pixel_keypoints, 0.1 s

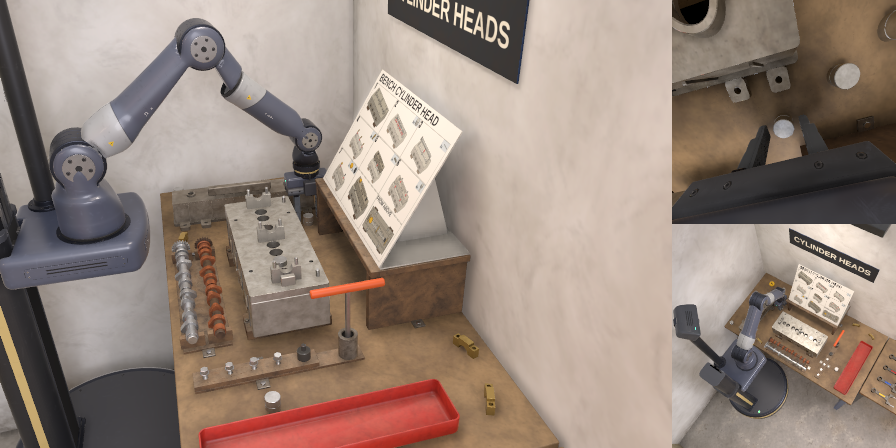R -73 -26 1650, 1 87 50, 96 -15 24, 44. Base. Camera 793, -1 -87 -49

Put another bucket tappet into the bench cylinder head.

R470423500465486502478483498 B500500500
